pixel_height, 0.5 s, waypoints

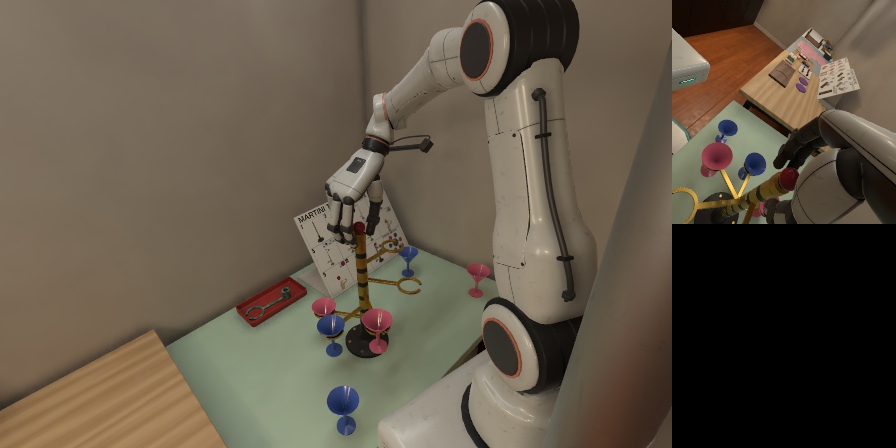R 18 432 734, -1 100 2, -76 0 -65, 42, tips 22 35 177, 34 98 178, 9 98 178, -14 57 94, -30 55 85. Base. Camera 790, -4 48 88, 100 9 0

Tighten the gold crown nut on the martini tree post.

R359233356498490498499t500500500i500499500r500500500l500500500 B500500500
